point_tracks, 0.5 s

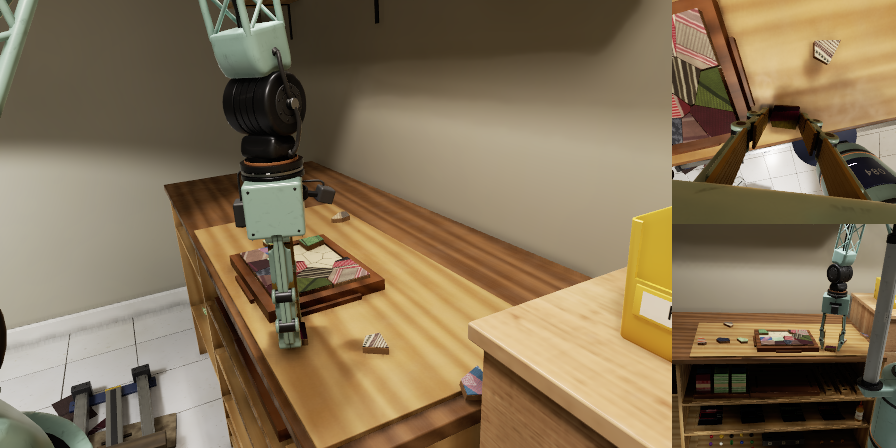R -74 155 751, 7 94 33, 7 32 -94, 62. Base. Camera 1230, -7 -94 -33
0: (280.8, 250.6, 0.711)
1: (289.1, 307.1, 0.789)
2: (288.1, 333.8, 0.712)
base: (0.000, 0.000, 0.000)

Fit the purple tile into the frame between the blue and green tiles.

0: (280.5, 248.0, 0.710)
1: (288.8, 307.6, 0.779)
2: (287.9, 328.1, 0.719)
